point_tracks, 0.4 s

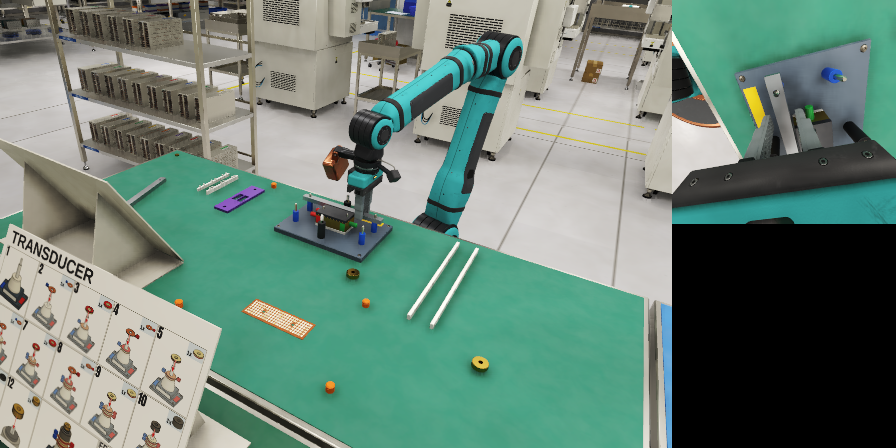R 69 -32 1250, -6 86 50, -50 41 -77, 32. Camera 1460, 6 -86 -50
0: (365.6, 168.8, 1.189)
1: (365.7, 207.0, 1.269)
2: (356.8, 214.7, 1.230)

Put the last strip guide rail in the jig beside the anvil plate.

0: (353.5, 151.6, 1.170)
1: (354.7, 191.7, 1.249)
2: (344.5, 198.7, 1.211)
